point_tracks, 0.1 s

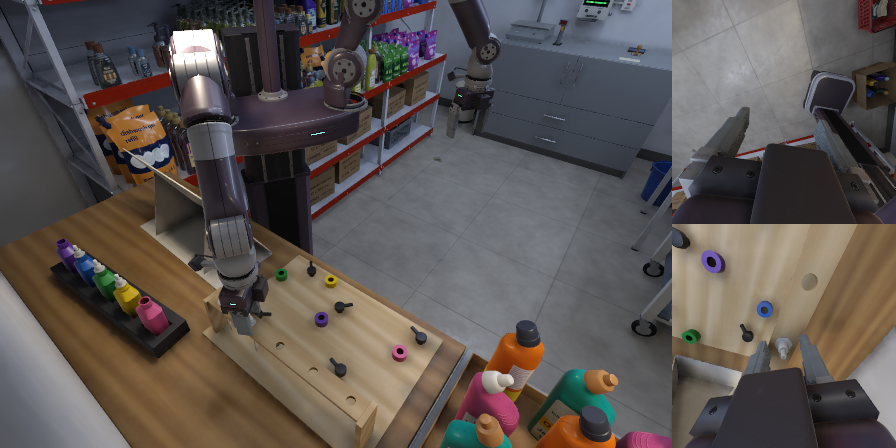R -177 191 742, -2 77 64, -14 63 -76, 44. L 381 -276 1075, -1 77 64, -93 23 -29, 94. Base. Camera 762, 1 -77 -64
0: (239.0, 277.5, 0.665)
1: (252.9, 304.5, 0.767)
2: (242.9, 330.7, 0.718)
10: (474.9, 88.0, 0.999)
11: (448.3, 132.0, 1.059)
12: (480.4, 126.1, 1.092)
base: (0.000, 0.000, 0.000)

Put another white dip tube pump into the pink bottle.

0: (238.6, 278.2, 0.666)
1: (252.7, 305.4, 0.767)
2: (242.6, 331.6, 0.718)
10: (474.9, 88.0, 0.999)
11: (448.3, 132.0, 1.059)
12: (480.5, 126.2, 1.092)
